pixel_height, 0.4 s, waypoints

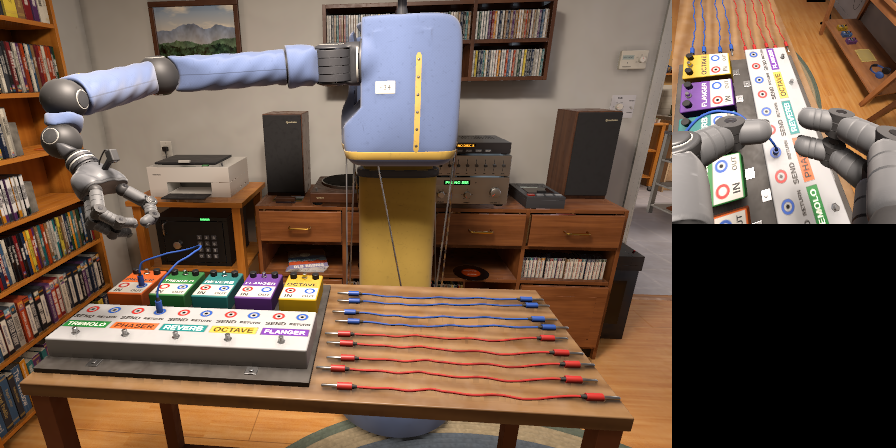R -418 281 808, 68 65 -33, -38 -7 -92, 22, tips 0 -23 158, 15 22 160, -15 21 160. Base. Camera 537, 0 33 95, 100 1 0

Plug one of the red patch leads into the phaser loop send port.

R169228266506495526501t500499500i500500500m500500500 B500500499
